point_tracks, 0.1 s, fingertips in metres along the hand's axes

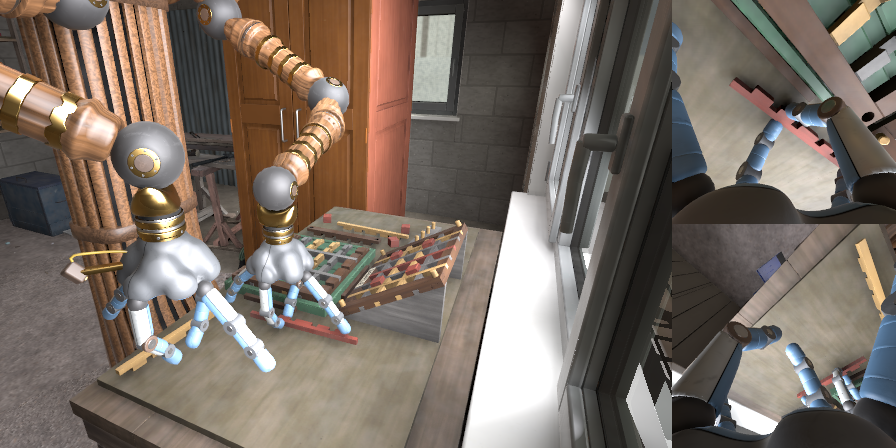R -227 179 590, 0 93 38, 39 -35 85, 16, tips 0 -18 179, 146 0 158, 0 18 179, -146 0 157. L -111 196 843, 0 93 38, 41 -35 85, 13, tips 0 17 178, 137 0 163, 0 -16 178, -141 0 162. Base. Camera 531, -1 -93 -38
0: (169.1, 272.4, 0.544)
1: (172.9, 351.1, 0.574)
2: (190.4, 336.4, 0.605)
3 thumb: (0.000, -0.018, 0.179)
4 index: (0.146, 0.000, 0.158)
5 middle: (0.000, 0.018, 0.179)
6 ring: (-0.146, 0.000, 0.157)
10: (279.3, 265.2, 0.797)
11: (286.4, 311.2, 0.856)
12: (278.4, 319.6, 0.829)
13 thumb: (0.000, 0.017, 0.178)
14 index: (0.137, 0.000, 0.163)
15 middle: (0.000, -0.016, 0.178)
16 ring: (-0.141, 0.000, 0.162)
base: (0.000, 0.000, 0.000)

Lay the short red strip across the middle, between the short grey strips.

5 middle: (-0.001, 0.018, 0.179)
6 ring: (-0.147, 0.000, 0.157)
10: (279.4, 265.2, 0.797)
11: (284.9, 312.8, 0.851)
12: (280.0, 318.0, 0.834)
13 thumb: (0.000, -0.007, 0.162)
14 index: (0.141, 0.000, 0.161)
15 middle: (0.000, 0.017, 0.153)
16 ring: (-0.139, 0.000, 0.163)
